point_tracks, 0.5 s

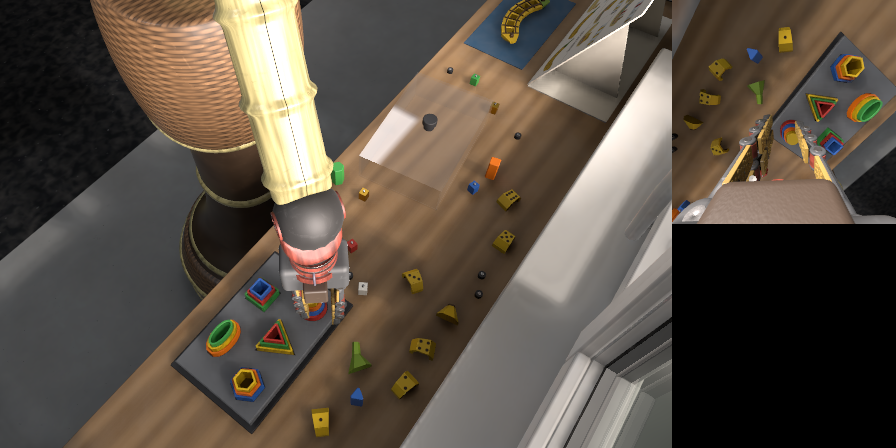R -26 133 867, 2 52 86, -100 6 -1, 36. Base. Camera 1684, -2 -52 -85
0: (314.7, 273.6, 0.764)
1: (336.3, 305.4, 0.867)
2: (301.2, 307.6, 0.867)
base: (0.000, 0.000, 0.000)

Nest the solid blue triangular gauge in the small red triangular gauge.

0: (349.9, 346.6, 0.713)
1: (365.4, 367.2, 0.819)
2: (334.4, 377.0, 0.812)
